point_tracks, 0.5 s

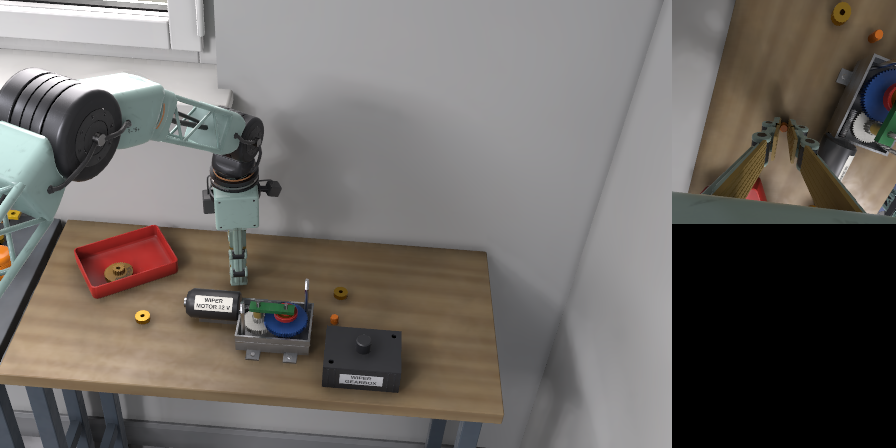R -198 96 1726, -5 75 65, 15 65 -74, 15. Camera 1237, 5 -76 -65
0: (235.6, 225.8, 1.647)
1: (236.9, 264.4, 1.739)
2: (238.0, 276.3, 1.713)

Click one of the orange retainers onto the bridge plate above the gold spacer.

0: (242.9, 214.2, 1.557)
1: (244.0, 258.3, 1.643)
2: (244.7, 265.4, 1.628)
